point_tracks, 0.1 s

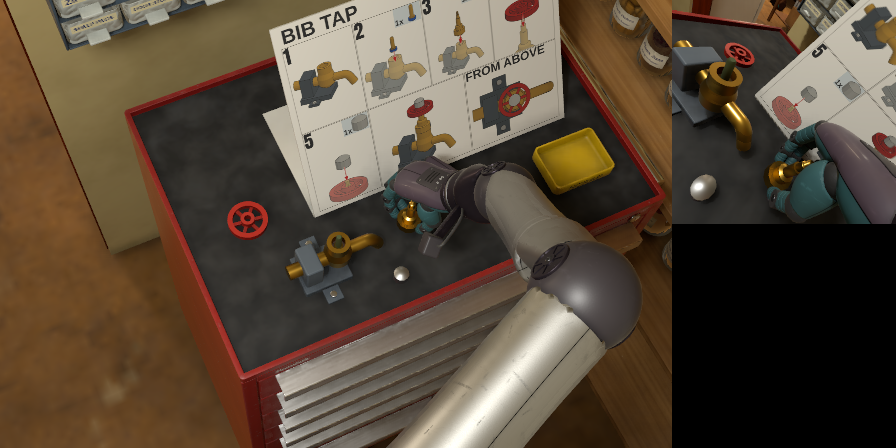R 106 -9 1427, -4 43 90, -72 -63 27, 27, tips 16 26 124, 23 68 125, 7 67 125, -10 43 56, -22 42 51. Base. Camera 1300, 4 -43 -90
0: (418.8, 176.8, 1.319)
1: (421.5, 227.0, 1.420)
2: (397.0, 206.2, 1.433)
3: (0.016, 0.026, 0.124)
4: (0.023, 0.068, 0.125)
5: (0.007, 0.067, 0.125)
6: (-0.010, 0.043, 0.056)
7: (-0.022, 0.042, 0.051)
base: (0.000, 0.000, 0.000)

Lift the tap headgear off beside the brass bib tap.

0: (418.7, 177.4, 1.319)
1: (422.9, 228.2, 1.421)
2: (395.3, 205.1, 1.435)
3: (0.016, 0.022, 0.124)
4: (0.023, 0.072, 0.125)
5: (0.007, 0.071, 0.125)
6: (-0.011, 0.043, 0.056)
7: (-0.021, 0.042, 0.051)
